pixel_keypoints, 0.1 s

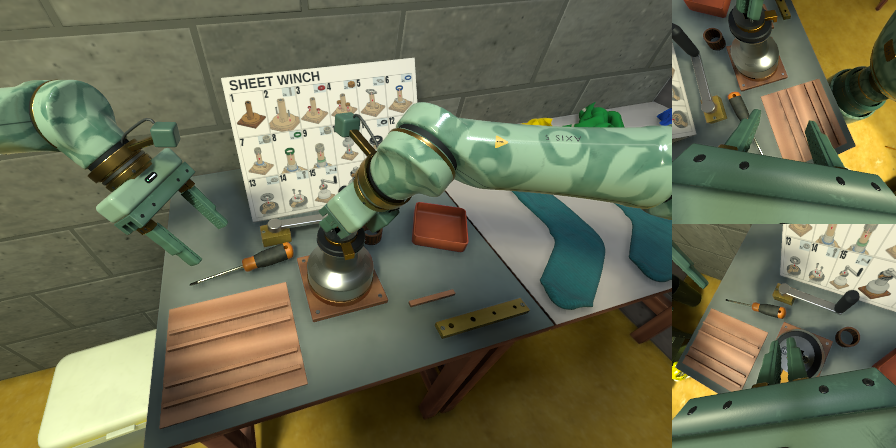R -6 -5 489, -45 32 83, 63 -56 55, 10. L -189 20 461, 56 68 48, -26 69 -67, 63. Base. Head 6 46. Camera 1295, 0 -70 -72

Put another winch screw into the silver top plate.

R538448506490501507500489502 L298427500 E501500
